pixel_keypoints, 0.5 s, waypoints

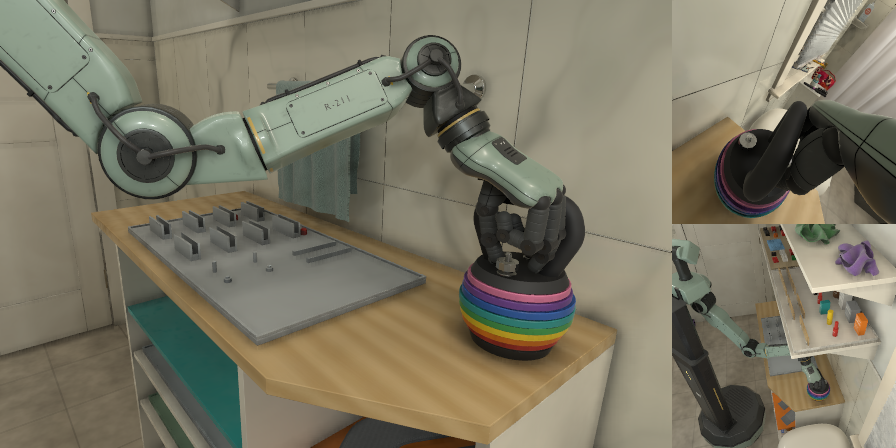R 236 41 595, 7 92 39, 76 20 -62, 17, tips 19 30 149, 20 81 150, 8 53 89, -13 48 79. Base. Camera 345, 1 -96 -29

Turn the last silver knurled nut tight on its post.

R679418447659552450686562453t500501500i500499500m500500499r500500500
